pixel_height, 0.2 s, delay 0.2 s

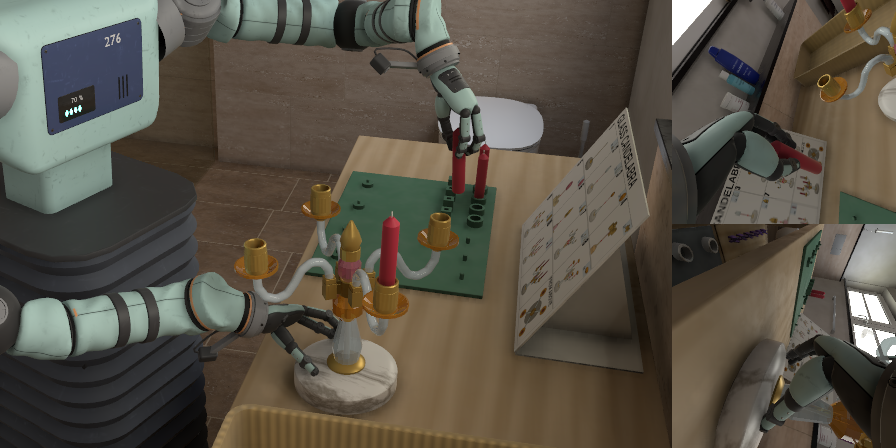R 1 782 1039, 75 59 -32, 44 -8 89, 79, tips 3 -6 103, 13 87 105, 3 84 106. L 194 521 1204, 10 99 5, -60 2 80, 12, tips 12 -27 104, 21 -50 106, 5 -53 105. Base. Camera 818, 1 48 88, 100 -2 0

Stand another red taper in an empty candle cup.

R323357030500501501496t510502502i505496502m500500500 L448144338500517497488t503485495i498507498m500507498 B500500500
